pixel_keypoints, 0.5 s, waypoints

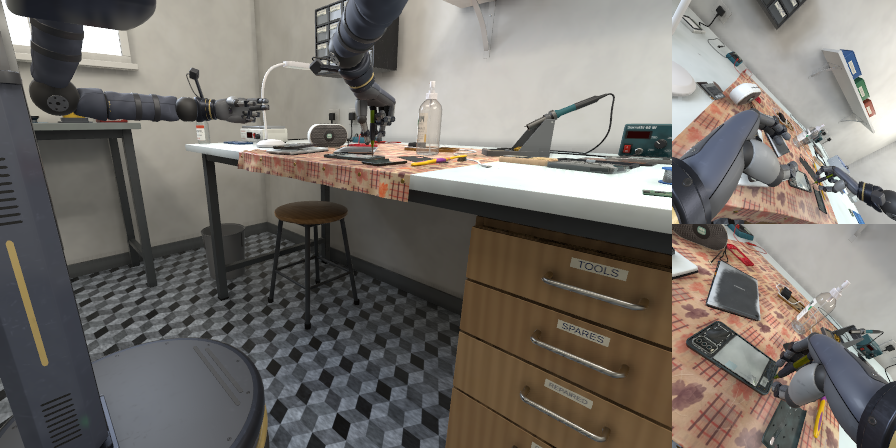R 88 -214 839, 8 91 40, 61 -36 71, 23, tips 15 28 124, 23 66 125, 6 66 125, -10 40 66, -21 39 60. L -229 -357 1011, 85 15 -50, -53 25 -81, 35, tips 15 -22 124, 24 -72 125, 6 -72 125, -10 -40 66, -22 -39 59. Base. Camera 856, 0 -96 -29

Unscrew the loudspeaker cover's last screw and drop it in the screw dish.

R530299519526377523543373489t500500500m500500500r500500500l499500499 L395321501418320505428320498t500500500i500500500m500500500r500500500l500500499 B500500500
